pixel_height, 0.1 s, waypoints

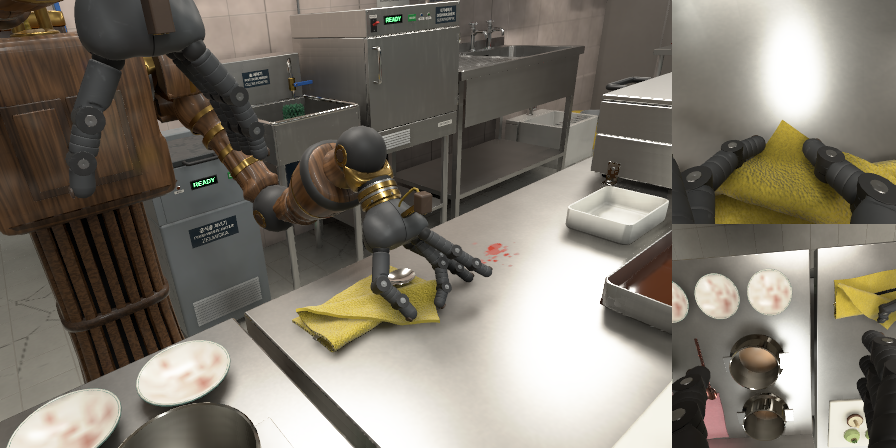R -154 106 395, 0 100 0, 80 0 59, 126, tips 0 -75 145, 23 74 147, 0 74 147, -23 74 147. L 91 371 526, 30 76 -57, -88 -1 -47, 32, tips 0 26 145, 23 -101 131, 0 -24 146, -23 -102 129. Camera 389, -3 42 91, 100 8 0

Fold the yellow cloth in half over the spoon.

R169156282 L421303015500501500490t500496500i500498498m500504500r500500500
